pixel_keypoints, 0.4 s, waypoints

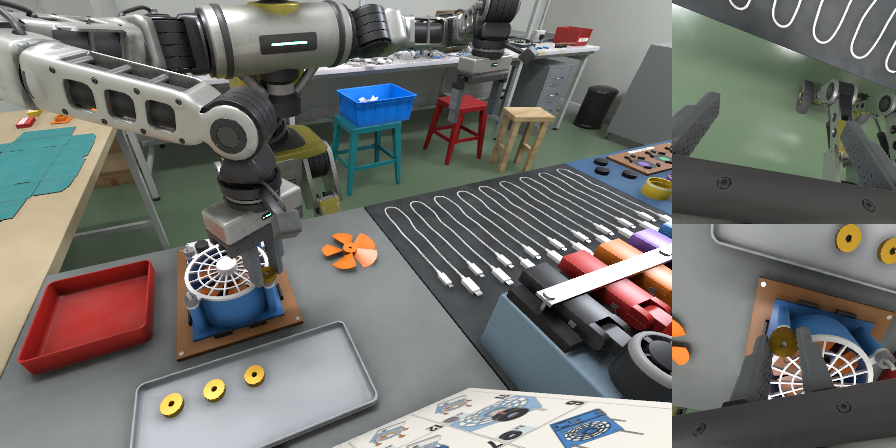R -98 65 456, 0 80 60, -66 45 -60, 24. L 318 -259 760, 0 80 60, -88 28 -38, 110. Base. Camera 1223, 0 -80 -60

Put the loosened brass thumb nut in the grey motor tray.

R417459500451563483408572518 L649248500 B500500500
